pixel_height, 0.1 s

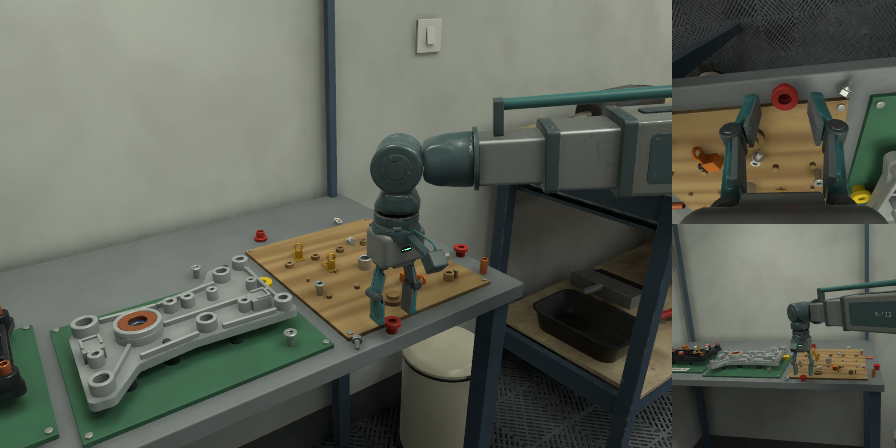R 81 430 697, 0 100 0, -87 0 -50, 45. Base. Camera 464, -1 38 92, 100 1 0

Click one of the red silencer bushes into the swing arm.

R392314022500503500500 B500500500
